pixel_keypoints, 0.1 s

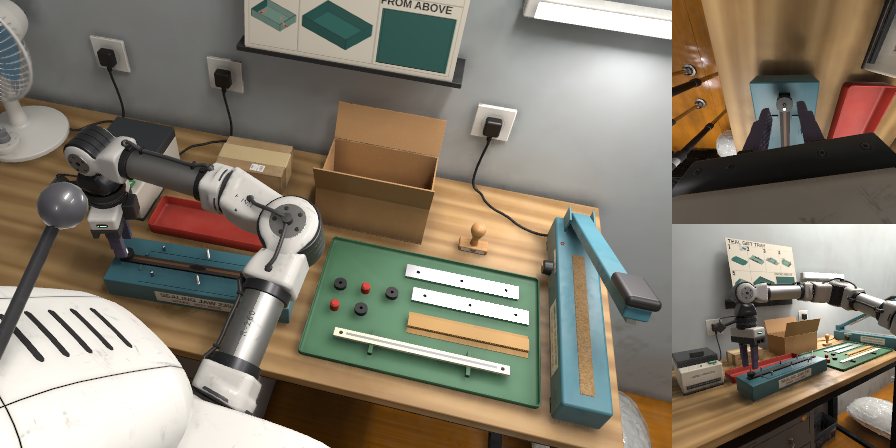R -402 35 1079, -5 68 73, -5 -73 68, 36. Base. Camera 945, 5 -67 -74

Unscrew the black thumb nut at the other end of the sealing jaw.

R274465509 B500500500
